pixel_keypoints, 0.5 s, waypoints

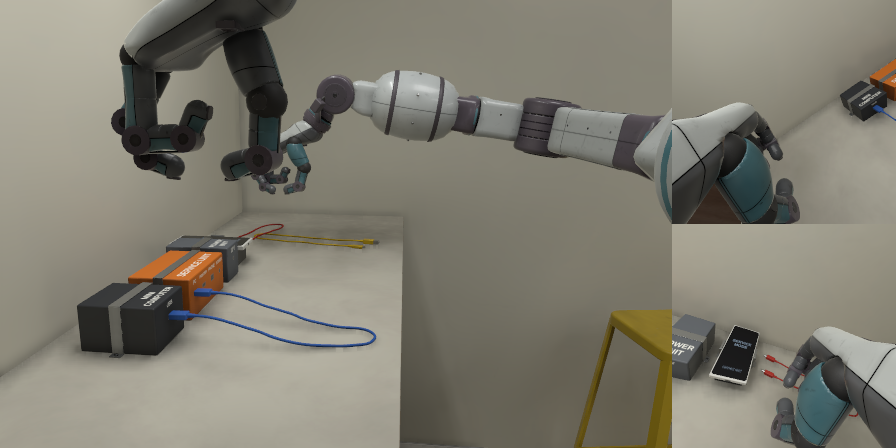R -123 -65 1229, -4 100 8, -93 -7 35, 7, tips 24 39 133, 26 78 135, 9 54 93. L -106 -34 436, -1 98 22, 99 4 -16, 16, tips 24 -32 133, 25 -84 135, 9 -54 93. Base. Camera 337, 0 -98 -22

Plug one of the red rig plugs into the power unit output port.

R408439551407516549400514548t500500500i500500500m500500500 L358195500391436499341434501t500501500i500500500m500500500 B500500500
